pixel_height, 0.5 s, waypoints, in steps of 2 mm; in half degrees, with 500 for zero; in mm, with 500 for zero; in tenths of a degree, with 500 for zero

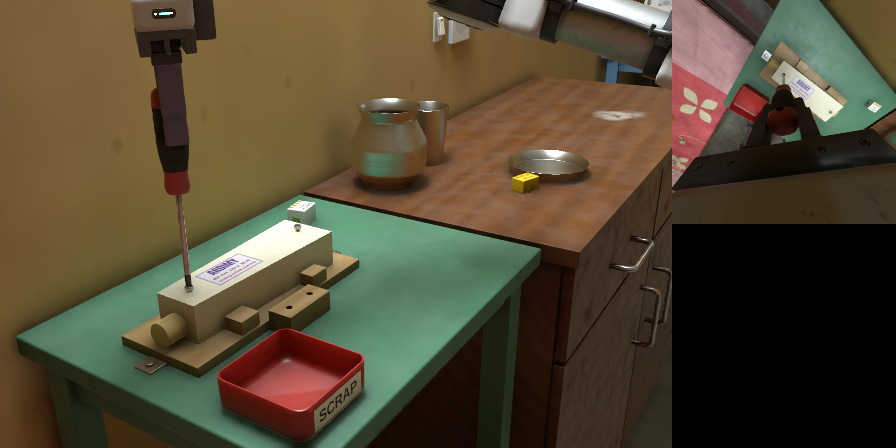R -154 171 651, 0 100 0, -28 0 96, 31. Base. Camera 1179, -1 39 92, 100 3 0

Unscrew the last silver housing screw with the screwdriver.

R170121507500610500491 B500500500
